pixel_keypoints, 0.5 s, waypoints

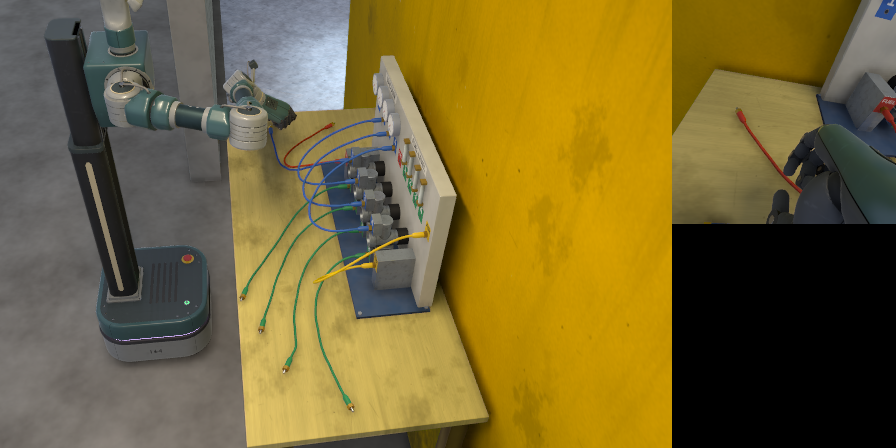R -180 -332 2120, 2 41 91, 99 14 -9, 7, tips 18 31 106, 18 63 107, 7 43 74, -10 40 66, -21 39 59. Base. Camera 1295, 5 -73 -68

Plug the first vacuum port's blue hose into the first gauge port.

R432320520428350519439350521t500501499i500500500m500500500r500500500l501500500 B500500500
